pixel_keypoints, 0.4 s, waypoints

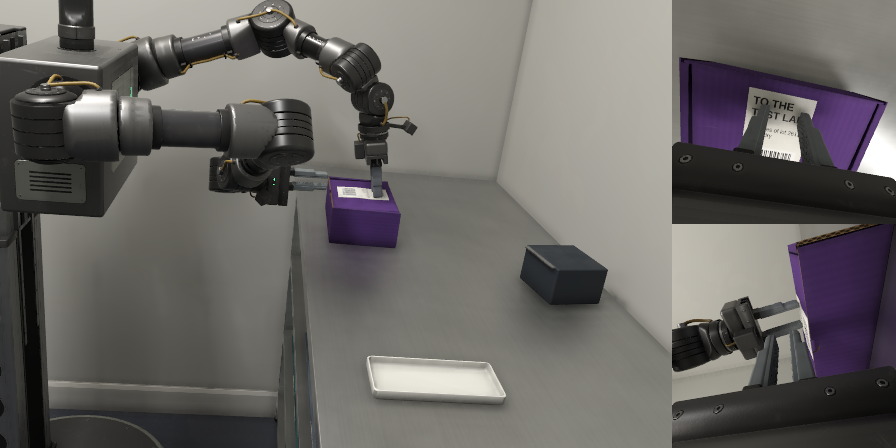R -32 -95 1484, 98 5 19, -11 93 35, 15. L 92 -79 1528, 7 93 35, 3 35 -93, 34. Base. Camera 543, 11 -93 -35

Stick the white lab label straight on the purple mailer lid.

R433421447490412446489440448 L522365498526447497524437498 B500500500
